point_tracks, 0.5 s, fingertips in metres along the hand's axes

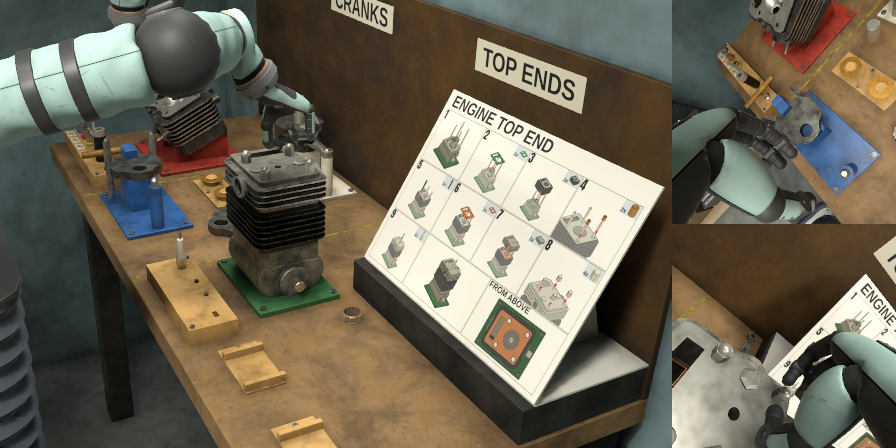R -68 -113 1265, -1 90 44, 95 -12 28, 12, tips 14 22 90, 15 57 92, 6 37 62. L -337 -236 1447, 17 98 6, 43 -2 -90, 32, tips 13 -16 105, 20 -61 105, 5 -62 105. Base. Camera 1477, 2 -90 -44
0: (289.4, 71.3, 1.212)
1: (279.8, 149.7, 1.260)
2: (300.5, 147.6, 1.269)
3 thumb: (0.014, 0.022, 0.090)
4 index: (0.015, 0.057, 0.092)
5 middle: (0.006, 0.037, 0.062)
10: (128.1, 18.3, 1.440)
11: (144.0, 84.8, 1.423)
12: (137.5, 89.8, 1.470)
13 thumb: (0.013, -0.016, 0.105)
14 index: (0.020, -0.061, 0.105)
15 middle: (0.005, -0.062, 0.105)
base: (0.000, 0.000, 0.000)

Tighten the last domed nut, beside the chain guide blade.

0: (276.7, 69.9, 1.217)
1: (268.8, 149.0, 1.262)
2: (286.5, 144.5, 1.280)
10: (128.1, 18.3, 1.439)
11: (144.1, 84.8, 1.423)
12: (137.6, 89.8, 1.470)
13 thumb: (0.012, -0.016, 0.105)
14 index: (0.020, -0.061, 0.106)
